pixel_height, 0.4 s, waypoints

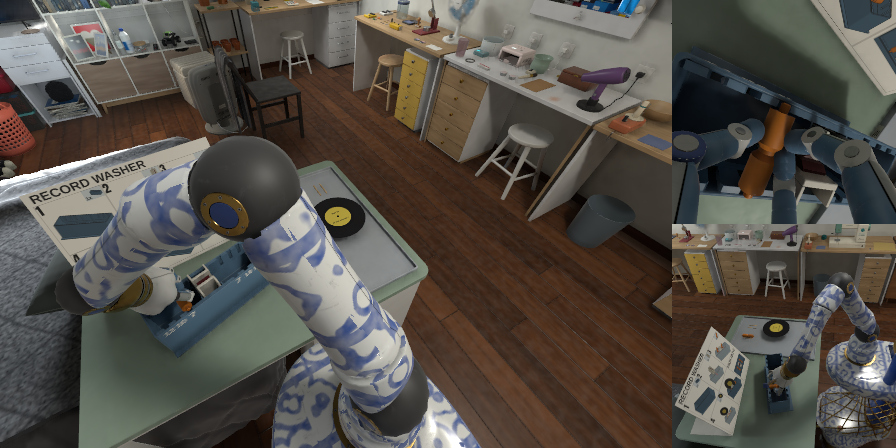R -354 589 321, -3 89 46, 71 -31 63, 13, tips 0 -26 147, 7 5 145, -8 5 145. Base. Camera 705, 0 75 66, 100 0 0

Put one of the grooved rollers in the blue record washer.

R181293104500500500487t500511496i501495499m502494498 B500500500
